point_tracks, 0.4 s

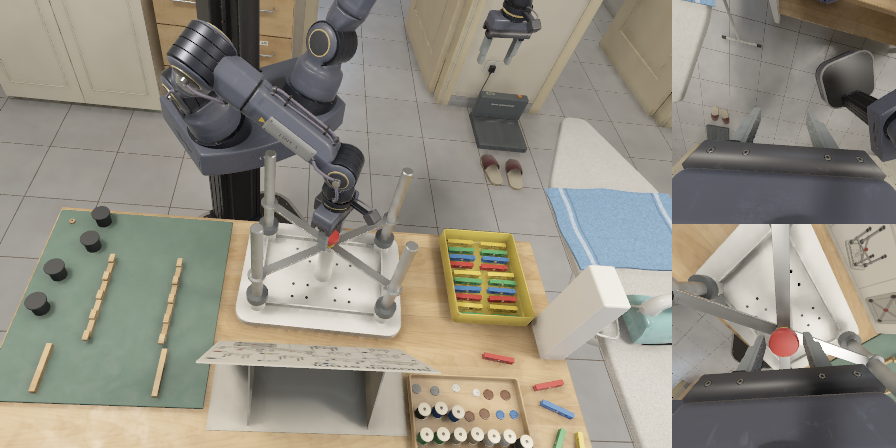R -13 27 1083, -12 60 79, -55 62 -56, 54. L 415 -433 1259, -13 60 79, -98 3 -18, 65. Base. Camera 1061, 13 -60 -79
0: (335.9, 200.8, 0.988)
1: (338.2, 224.6, 1.103)
2: (320.2, 245.4, 1.062)
10: (512.6, 14.6, 1.164)
11: (478.4, 57.3, 1.251)
12: (508.4, 58.4, 1.266)
base: (0.000, 0.000, 0.000)

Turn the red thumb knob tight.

0: (336.2, 201.0, 0.988)
1: (324.1, 222.2, 1.103)
2: (334.7, 248.0, 1.063)
10: (512.5, 14.6, 1.164)
11: (478.3, 57.3, 1.251)
12: (508.4, 58.4, 1.266)
